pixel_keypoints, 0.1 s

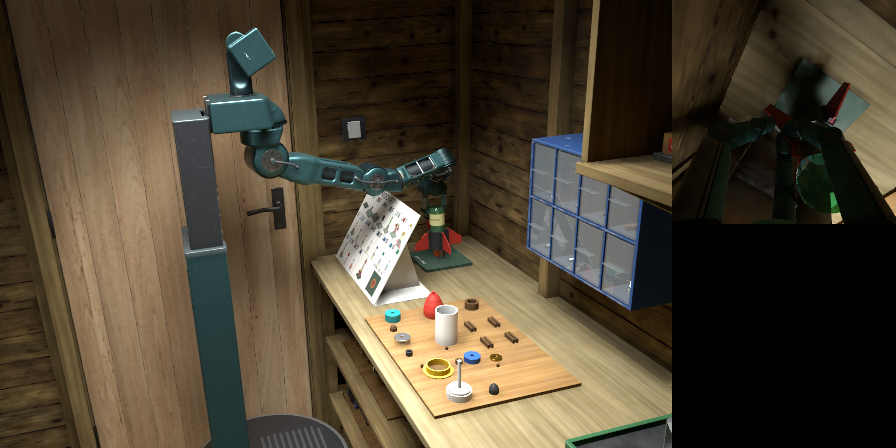R 329 -28 2137, 2 89 46, 30 43 -85, 8, tips 0 -21 152, 7 4 151, -7 4 152. Base. Camera 1627, -5 -95 -32

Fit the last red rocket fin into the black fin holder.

R595447503592493501595496505t500500500i489493493m512493492 B500500500
